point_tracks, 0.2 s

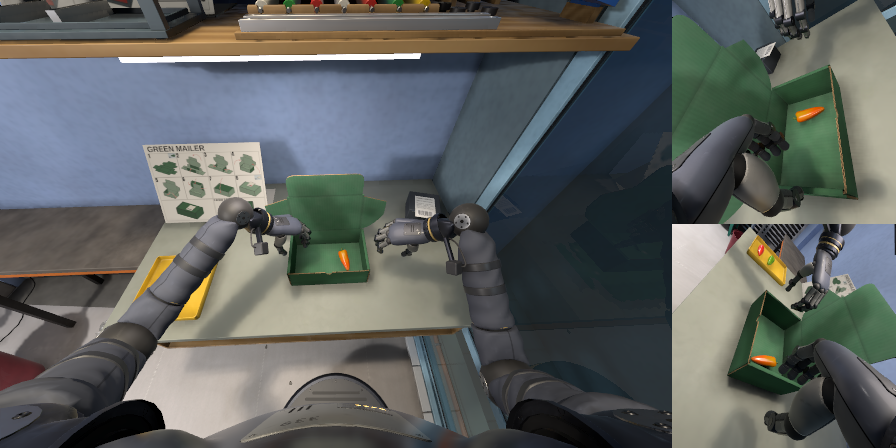R 162 77 639, -5 48 88, -97 -22 7, 50, tips 15 14 124, 21 79 125, 4 80 125, -13 80 122, -27 82 109. L -125 71 676, 1 64 77, -87 39 -32, 49, tips 15 -15 124, 21 -79 125, 4 -79 125, -13 -79 121, -27 -82 109. Base. Head 0 50. Camera 703, 0 -64 -77
0: (405.5, 231.0, 0.534)
1: (404.2, 252.8, 0.636)
2: (379.7, 247.2, 0.641)
3: (0.015, 0.014, 0.124)
4: (0.021, 0.079, 0.125)
5: (0.004, 0.080, 0.125)
6: (-0.013, 0.080, 0.122)
7: (-0.027, 0.082, 0.109)
10: (286.8, 220.8, 0.584)
11: (282.8, 251.4, 0.665)
12: (304.1, 241.8, 0.687)
13: (0.015, -0.015, 0.124)
14: (0.021, -0.079, 0.125)
15: (0.004, -0.079, 0.125)
16: (-0.013, -0.079, 0.121)
17: (-0.027, -0.082, 0.109)
base: (0.000, 0.000, 0.000)
head: (-0.001, 0.874)

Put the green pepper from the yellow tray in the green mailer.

0: (405.4, 231.1, 0.533)
1: (404.2, 252.8, 0.636)
2: (379.6, 247.2, 0.641)
7: (-0.027, 0.081, 0.109)
10: (267.3, 222.9, 0.580)
11: (265.7, 254.3, 0.659)
12: (286.8, 243.0, 0.685)
17: (-0.027, -0.081, 0.109)
